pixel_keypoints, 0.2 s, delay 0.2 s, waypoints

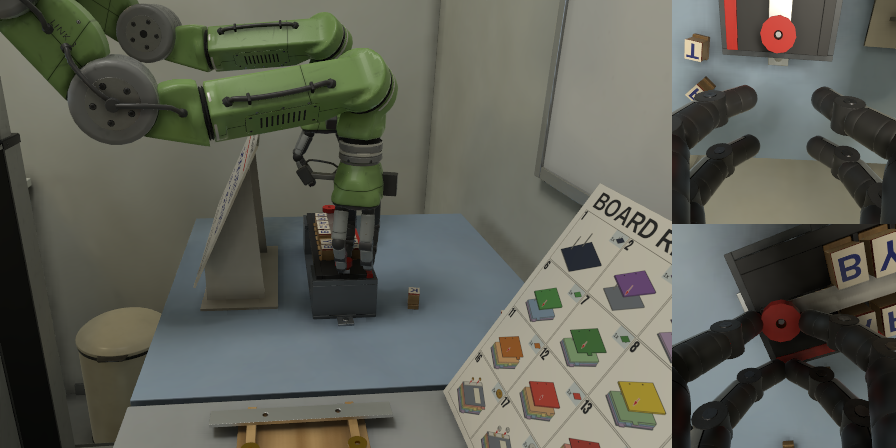R 30 51 834, -2 93 36, 20 -35 91, 21, tips 19 -20 147, 18 17 147, -18 7 147, -18 -5 147. L -24 -92 1092, -2 93 36, -99 3 -14, 33, tips 19 24 146, 18 -25 147, -18 -24 146, -18 24 147. Base. Camera 434, 2 -93 -36

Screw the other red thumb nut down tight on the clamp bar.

R521437496516557507522549486t500528486i500460476m500465474r500536473 L488337500473429500500429500t500500500i500499500m500500500r500499500 B500500500
